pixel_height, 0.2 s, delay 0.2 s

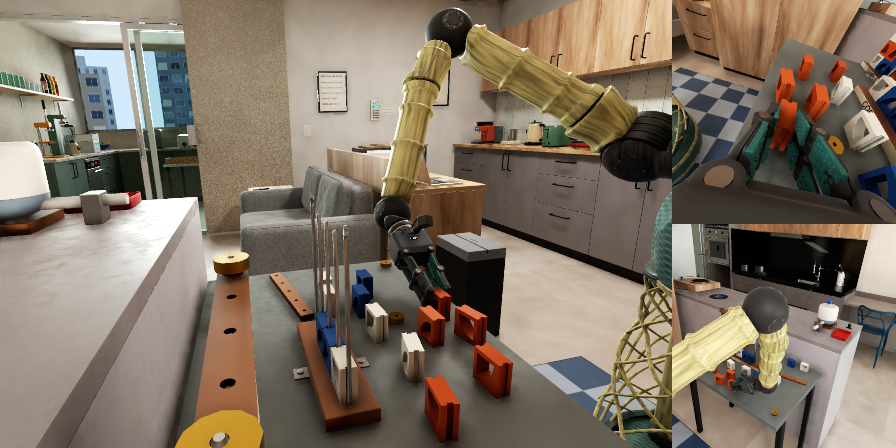R 179 307 676, 22 47 -85, -97 0 -25, 22. Base. Camera 350, -1 24 97, 100 3 0

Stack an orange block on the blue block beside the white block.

R432283057503495500491 B500500500
